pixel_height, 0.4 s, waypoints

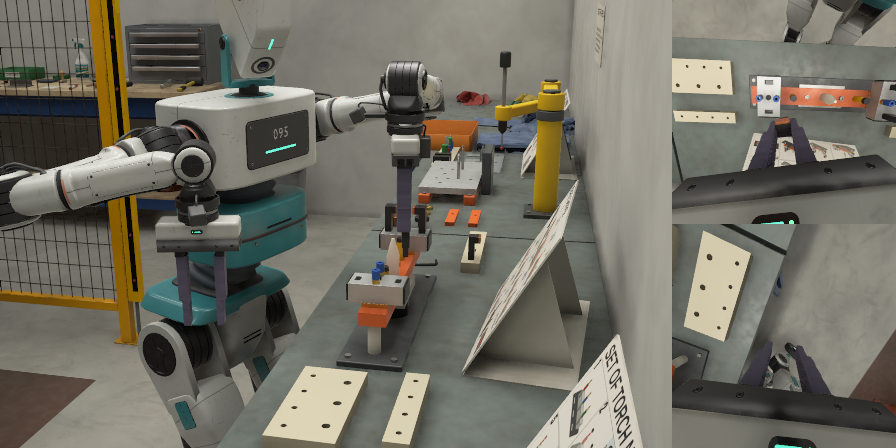R -222 513 1225, 0 100 0, -100 0 -1, 43. L 117 411 1409, 0 100 1, 6 -1 100, 24. Base. Camera 649, 0 28 96, 100 1 0

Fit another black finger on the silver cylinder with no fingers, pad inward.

R204315136500500500500 L396237221499522500477 B500500500
